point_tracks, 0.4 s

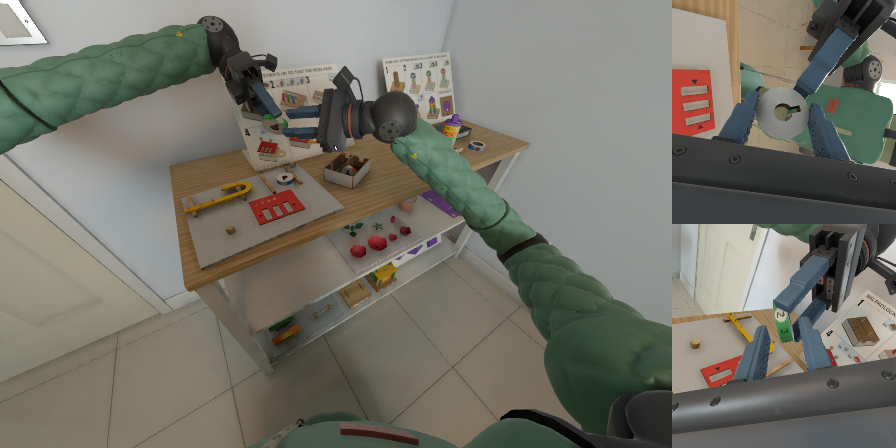R -95 -213 473, -95 -9 28, 13 -98 14, 32. L -131 -226 489, 60 80 1, 18 -12 -97, 53. Base. Camera 411, 0 -72 -69
0: (345.1, 119.7, 0.439)
1: (288.1, 133.7, 0.470)
2: (292.1, 111.1, 0.477)
10: (241.5, 75.1, 0.487)
11: (273.7, 109.0, 0.454)
12: (276.2, 128.3, 0.524)
base: (0.000, 0.000, 0.000)

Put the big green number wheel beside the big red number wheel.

0: (336.7, 120.3, 0.444)
1: (280.9, 134.2, 0.475)
2: (284.9, 111.7, 0.482)
10: (241.3, 75.0, 0.487)
11: (273.6, 109.7, 0.456)
12: (276.0, 127.7, 0.522)
